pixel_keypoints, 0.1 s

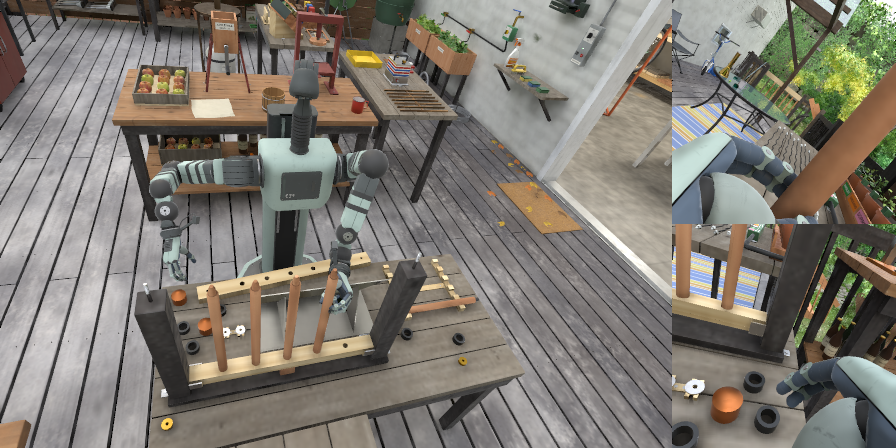R -490 150 1197, 35 73 58, -16 66 -73, 65, tips 13 0 104, 20 78 105, 5 78 105, -8 34 55. L -22 218 978, -63 46 -62, -76 -53 38, 20, tips 12 -23 104, 19 -55 105, 6 -55 105, -9 -37 47. Base. Camera 1814, 15 -72 -68

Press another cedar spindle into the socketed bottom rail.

R330528500359550503345583497t500500500i500500500m500500500r500500500 L517584502488617500494625506t504473490i498512496m498515494r500500500
